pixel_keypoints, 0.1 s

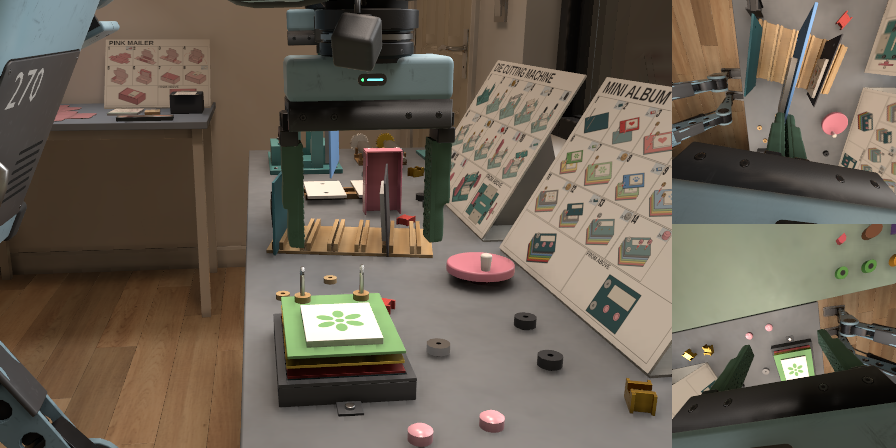R 21 1 525, 0 96 27, -99 4 -12, 90. L -8 -182 1031, 3 96 27, 100 0 -8, 2. Base. Camera 348, 0 -96 -27

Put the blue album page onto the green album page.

R521211538589450544449462528 L507153478503286471491284468 B500500500
